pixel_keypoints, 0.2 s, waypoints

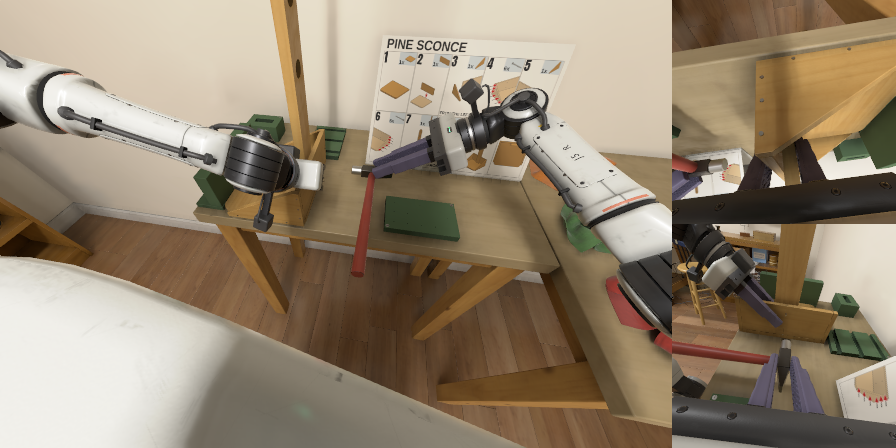R 99 -128 514, -83 22 51, 17 -78 61, 21. L -70 -110 538, 13 -14 98, -98 -14 11, 29. Base. Head 20 52. Camera 413, 0 -62 -79

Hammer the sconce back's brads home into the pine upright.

R599386505544419514543412490 L453427516465433510473435516 B500500500 E499500
